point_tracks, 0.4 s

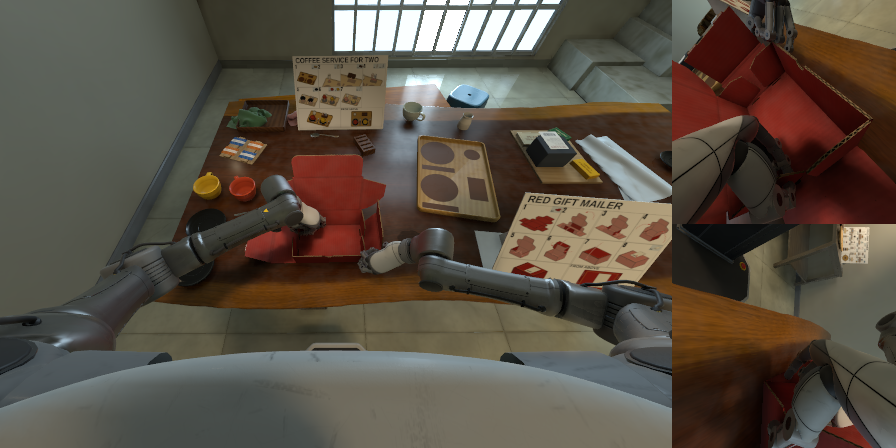R 114 97 771, -22 -16 96, -82 56 -9, 40, tips 13 12 130, 17 91 131, 7 46 80, -11 44 71. L -115 29 846, -31 42 85, -95 -11 -29, 0, tips 16 -28 127, 22 -43 127, 5 -40 108, -16 -123 129. Base. Head 0 57. Camera 756, 0 -54 -84
0: (386.7, 265.7, 0.655)
1: (378.5, 248.0, 0.774)
2: (363.1, 258.8, 0.768)
3: (0.013, 0.012, 0.130)
4: (0.017, 0.091, 0.131)
5: (0.007, 0.046, 0.080)
6: (-0.011, 0.044, 0.071)
10: (309.7, 216.0, 0.744)
11: (299.3, 231.1, 0.843)
12: (304.9, 231.6, 0.849)
13: (0.016, -0.028, 0.127)
14: (0.022, -0.043, 0.127)
15: (0.005, -0.040, 0.108)
16: (-0.016, -0.123, 0.129)
base: (0.000, 0.000, 0.000)
head: (0.000, 0.998)

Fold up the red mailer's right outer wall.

0: (367.7, 266.6, 0.642)
1: (370.4, 244.4, 0.754)
2: (353.0, 253.9, 0.761)
3: (0.013, 0.011, 0.130)
4: (0.017, 0.090, 0.131)
5: (0.007, 0.048, 0.081)
6: (-0.011, 0.043, 0.071)
10: (310.8, 217.5, 0.752)
11: (298.9, 232.7, 0.849)
12: (304.5, 233.4, 0.855)
13: (0.017, -0.035, 0.122)
14: (0.021, -0.038, 0.124)
15: (0.005, -0.037, 0.106)
16: (-0.021, -0.124, 0.128)
head: (0.002, 0.997)
